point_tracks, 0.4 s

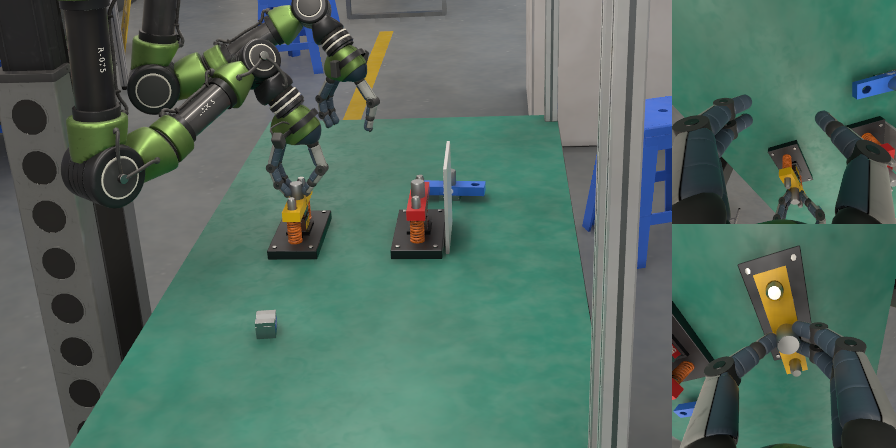R -68 -67 1875, 2 91 41, -96 -10 28, 15, tips 0 -15 145, 12 17 147, -12 17 146. L 27 -206 2077, 7 91 40, 82 17 -54, 70, tips 0 44 145, 12 -43 147, -12 -43 147. Base. Camera 794, -7 -91 -40
0: (294.8, 123.0, 1.826)
1: (306.5, 187.0, 1.871)
2: (288.4, 185.2, 1.880)
3: (0.000, -0.015, 0.145)
4: (0.012, 0.017, 0.147)
5: (-0.012, 0.017, 0.146)
10: (344.3, 61.7, 2.028)
11: (367.4, 122.8, 2.052)
12: (330.2, 117.5, 2.101)
13: (0.000, 0.044, 0.145)
14: (0.012, -0.043, 0.147)
15: (-0.012, -0.043, 0.147)
base: (0.000, 0.000, 0.000)

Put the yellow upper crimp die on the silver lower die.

0: (294.8, 123.6, 1.827)
1: (309.2, 187.8, 1.870)
2: (285.6, 185.6, 1.882)
3: (0.000, -0.021, 0.145)
4: (0.012, 0.023, 0.147)
5: (-0.012, 0.023, 0.147)
10: (344.3, 61.8, 2.028)
11: (367.4, 122.8, 2.052)
12: (330.2, 117.5, 2.101)
